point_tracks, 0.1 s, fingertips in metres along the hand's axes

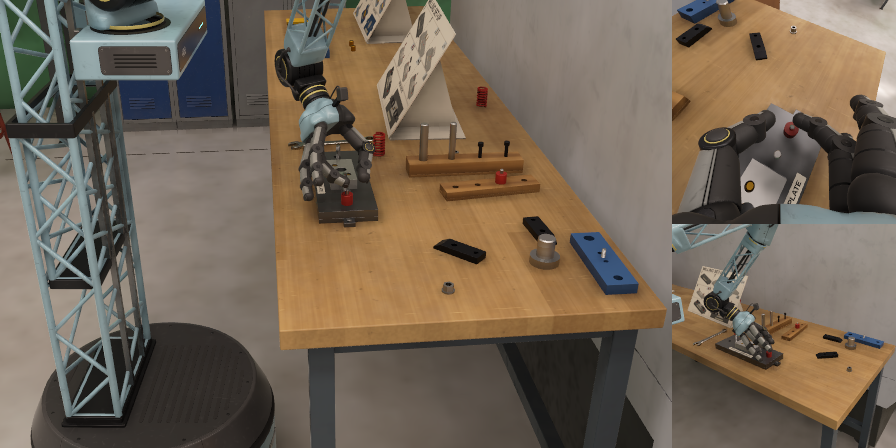R 32 -98 1674, 40 86 -31, -85 22 -48, 23, tips 0 -24 176, 30 95 177, 0 22 177, -30 94 176. Base. Camera 775, -1 -89 -47
0: (327.4, 125.2, 1.711)
1: (359.9, 172.2, 1.684)
2: (342.1, 176.3, 1.663)
3 thumb: (0.000, -0.024, 0.176)
4 index: (0.030, 0.095, 0.177)
5 middle: (0.000, 0.022, 0.177)
6 ring: (-0.030, 0.094, 0.176)
base: (0.000, 0.000, 0.000)

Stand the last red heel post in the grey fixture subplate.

0: (343.8, 110.4, 1.699)
1: (382.5, 156.2, 1.689)
2: (361.1, 162.7, 1.655)
3 thumb: (0.000, -0.032, 0.176)
4 index: (0.030, 0.112, 0.167)
5 middle: (0.000, 0.030, 0.178)
6 ring: (-0.030, 0.112, 0.167)
